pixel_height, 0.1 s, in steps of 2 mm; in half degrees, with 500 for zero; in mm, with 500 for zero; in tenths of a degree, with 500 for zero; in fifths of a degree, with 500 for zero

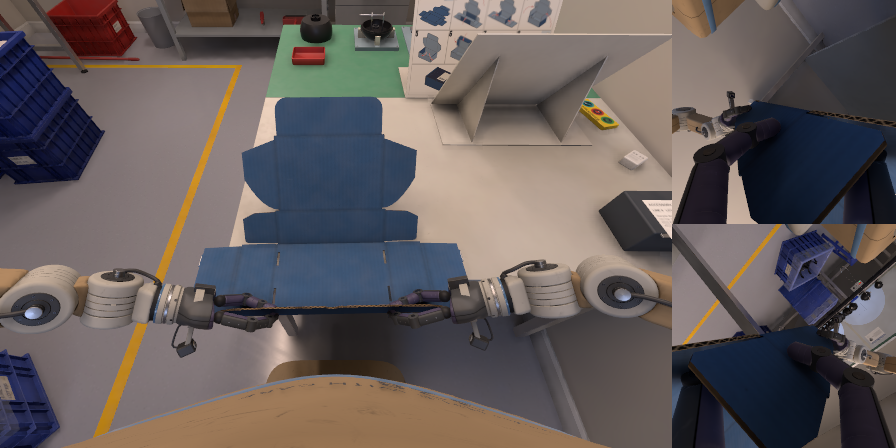R 104 506 151, -89 45 0, -33 -66 -67, 11, tips 0 -17 143, 0 11 141. L -114 506 147, 89 45 4, -36 66 66, 11, tips 0 17 143, 0 -11 141. Base. Head 0 56. Camera 1337, 0 83 56, 100 0 0

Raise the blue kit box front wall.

R390300418461514490498t500501500i500499500 L273301418461488509498t500498499i500499501 B500500500 E501500
